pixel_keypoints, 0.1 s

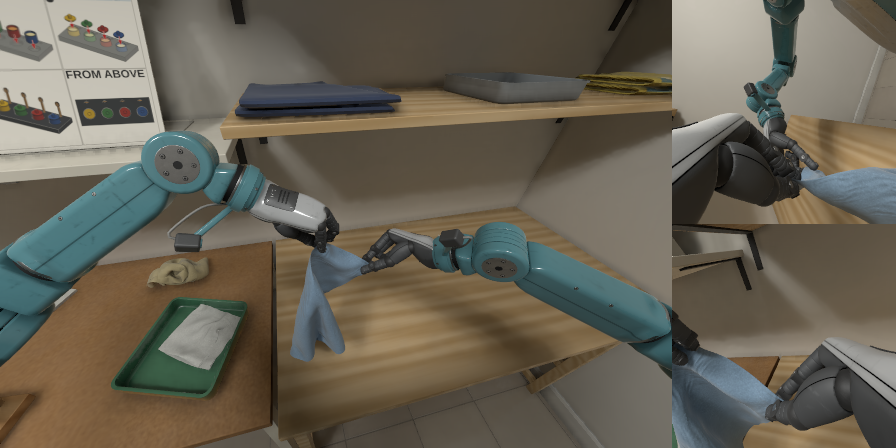R 61 84 452, -80 57 21, -18 -55 81, 0, tips 15 40 125, 16 53 126, 6 45 63. L -28 35 386, 27 53 80, -96 6 28, 0, tips 12 -41 125, 21 -50 126, 4 -50 125. Base. Head -12 38. Camera 635, 0 -79 -62

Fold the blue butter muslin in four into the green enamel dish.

R582502477533560499530549497t503533484i507468482m500500500 L450473515475527522486527521t506468484i498521489m501510494 B500500500 E499500
